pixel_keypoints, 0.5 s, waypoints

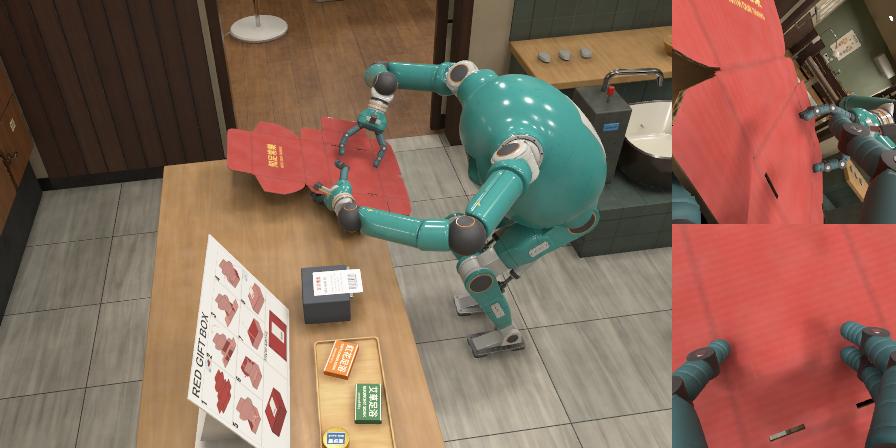R 73 -207 2064, -34 94 10, -94 -33 -6, 95, tips 0 -56 145, 12 55 147, -12 57 146. L -22 -132 1903, -26 -49 83, 58 -77 -28, 79, tips 0 48 146, 12 -50 146, -12 -46 147. Base. Camera 1218, -4 -76 -65

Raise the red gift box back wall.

R525345499536406500504400508t500505501i500500500m500494502 L510459508512420516482453504t500504500i500501500m500496500 B501500500
